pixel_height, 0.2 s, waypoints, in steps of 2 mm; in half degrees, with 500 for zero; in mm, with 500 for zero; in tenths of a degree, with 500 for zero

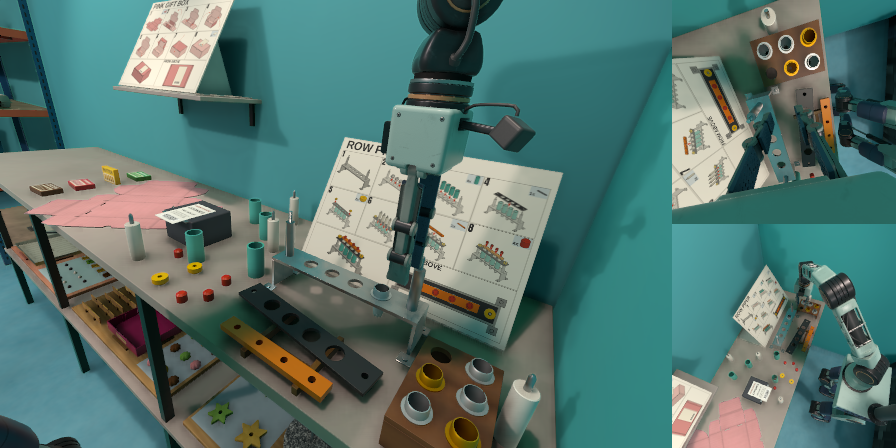R 107 182 338, 1 100 1, -56 1 -83, 39. Base. Camera 1165, 3 39 92, 100 -8 0

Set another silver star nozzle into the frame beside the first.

R415292481500500500500 B500500500
